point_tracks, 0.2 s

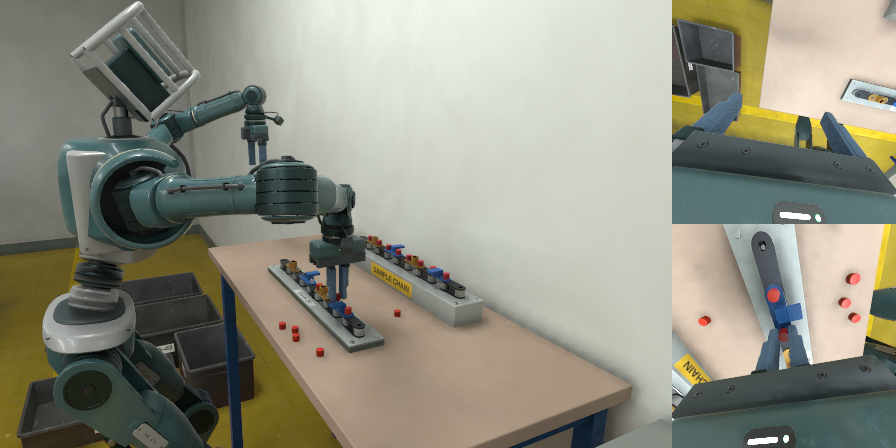R 3 150 1032, 0 97 25, -90 11 -42, 13. L -251 -194 1527, 0 97 24, 42 22 -88, 110. Base. Camera 1316, 0 -97 -25
0: (336.5, 239.3, 1.002)
1: (343.5, 291.3, 1.039)
2: (329.5, 293.9, 1.026)
10: (254.9, 124.0, 1.497)
11: (262.4, 164.7, 1.469)
12: (251.0, 160.2, 1.584)
base: (0.000, 0.000, 0.000)

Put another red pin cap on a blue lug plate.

0: (336.5, 243.1, 1.004)
1: (340.7, 295.4, 1.038)
2: (332.4, 297.0, 1.030)
